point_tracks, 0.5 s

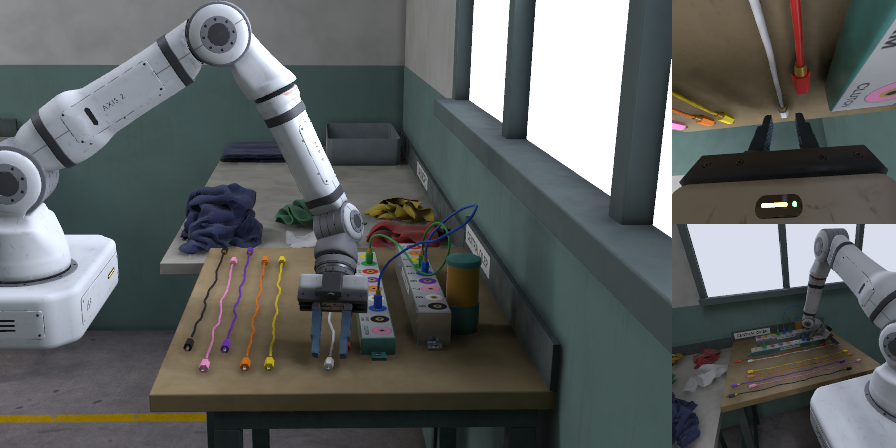R -10 196 1279, -6 86 -50, 100 3 -8, 32. Camera 1420, 0 -96 -27
0: (333.5, 279.4, 1.339)
1: (312.0, 347.4, 1.281)
2: (345.1, 348.7, 1.277)

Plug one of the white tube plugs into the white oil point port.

0: (333.3, 286.0, 1.342)
1: (312.1, 354.3, 1.284)
2: (345.0, 355.5, 1.280)
